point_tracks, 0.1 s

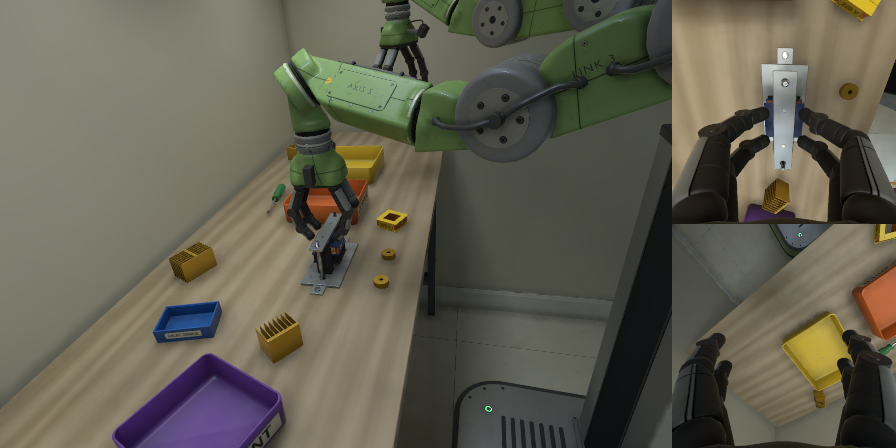R 162 -352 1018, 11 87 48, -77 38 -51, 126, tips 18 -74 147, 18 74 147, -18 74 147, -18 -74 147. L -17 8 724, 11 87 48, 95 4 -30, 32, tips 19 23 147, 18 -24 147, -18 -25 146, -18 25 147. Base. Camera 435, -11 -87 -49
0: (397.2, 31.6, 0.961)
1: (418.3, 78.0, 1.055)
2: (378.2, 89.9, 0.981)
3: (0.018, -0.074, 0.147)
4: (0.018, 0.074, 0.147)
5: (-0.018, 0.074, 0.147)
6: (-0.018, -0.074, 0.147)
10: (316.4, 164.5, 0.666)
11: (339.2, 227.9, 0.716)
12: (311.9, 226.7, 0.732)
13: (0.019, 0.023, 0.147)
14: (0.018, -0.024, 0.147)
15: (-0.018, -0.025, 0.146)
16: (-0.018, 0.025, 0.147)
base: (0.000, 0.000, 0.000)

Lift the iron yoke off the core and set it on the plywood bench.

0: (397.0, 31.5, 0.961)
1: (418.2, 77.9, 1.055)
2: (378.0, 89.8, 0.981)
10: (316.6, 167.1, 0.668)
11: (332.8, 229.7, 0.722)
12: (318.3, 229.0, 0.730)
13: (0.019, 0.016, 0.147)
14: (0.018, -0.015, 0.147)
15: (-0.018, -0.017, 0.146)
16: (-0.018, 0.016, 0.147)
